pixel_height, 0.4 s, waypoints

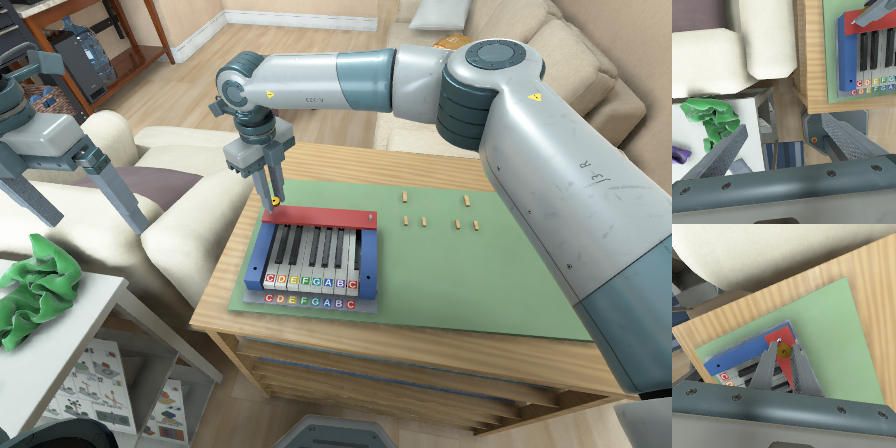R -136 480 466, 1 100 0, 63 0 78, 23. L -364 351 298, 0 100 0, 100 0 -9, 128. Base. Camera 586, 0 77 64, 100 0 0

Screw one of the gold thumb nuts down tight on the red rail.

R268201102500493501477 L094219236500500500500 B500500500
